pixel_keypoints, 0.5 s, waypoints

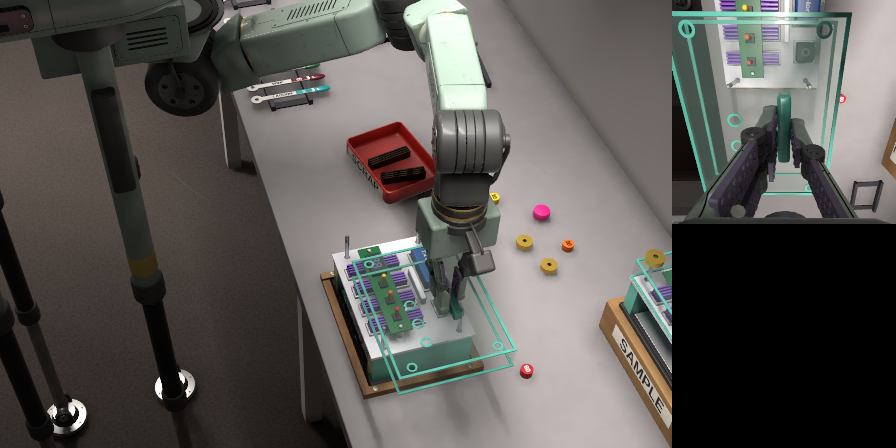R 141 81 1206, 1 69 73, 96 -21 19, 12. Base. Camera 1135, 0 -68 -73

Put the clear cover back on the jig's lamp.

R591416569576517565595511564 B500500500
